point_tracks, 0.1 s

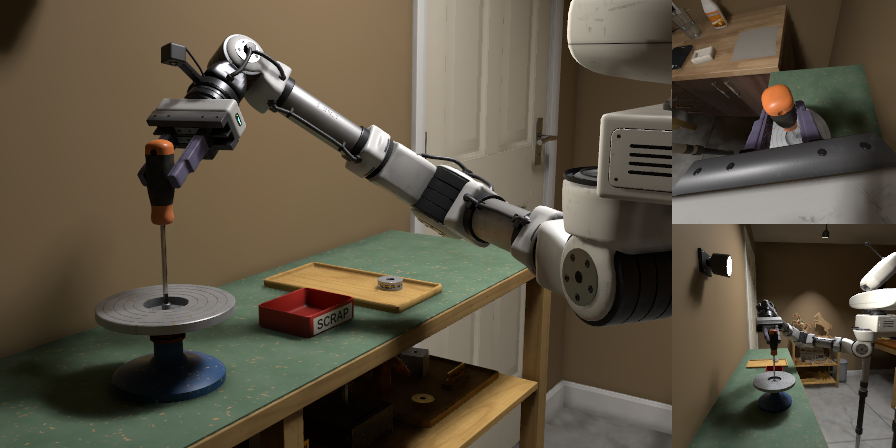R -208 -59 981, -32 71 -62, -91 -7 40, 33. Base. Camera 405, -1 -98 -21
0: (203.9, 111.3, 1.056)
1: (180.0, 175.0, 0.971)
2: (143.6, 173.0, 0.992)
base: (0.000, 0.000, 0.000)

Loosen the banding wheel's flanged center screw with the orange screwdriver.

0: (190.7, 113.6, 1.060)
1: (176.4, 177.8, 0.976)
2: (145.6, 177.0, 0.985)
